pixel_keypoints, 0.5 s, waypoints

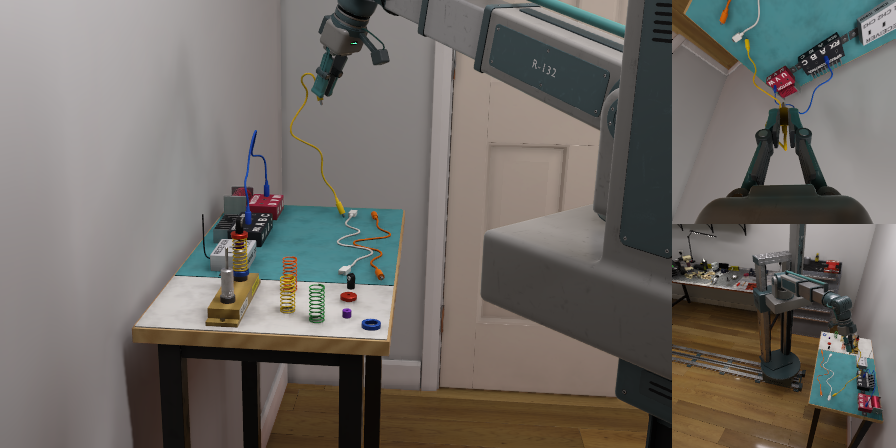R -24 -256 1706, -35 77 53, -64 22 -74, 10. Base. Camera 550, 1 -95 -30

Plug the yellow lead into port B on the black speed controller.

R473346524437413511433417514 B500500500
